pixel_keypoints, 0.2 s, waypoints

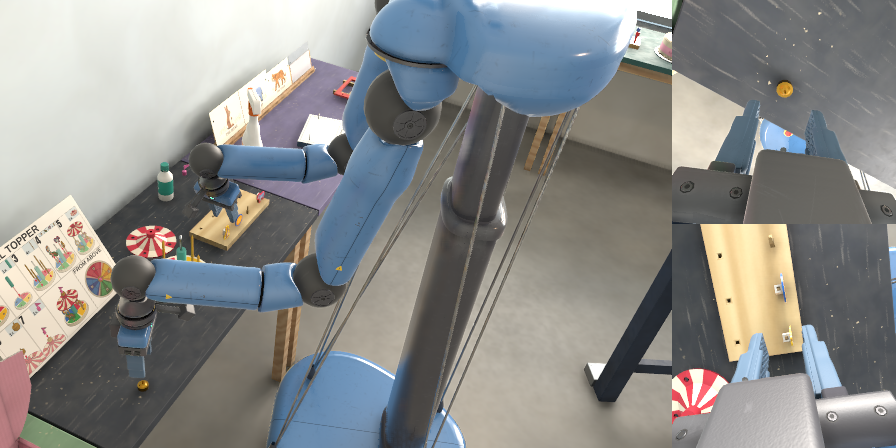R -271 -27 1659, 4 49 87, 92 33 -23, 34. L -373 259 1293, -14 75 64, 0 -65 76, 46. Base. Camera 1141, 12 -77 -62

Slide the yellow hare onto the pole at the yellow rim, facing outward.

R381445505381480504399490504 B500500500
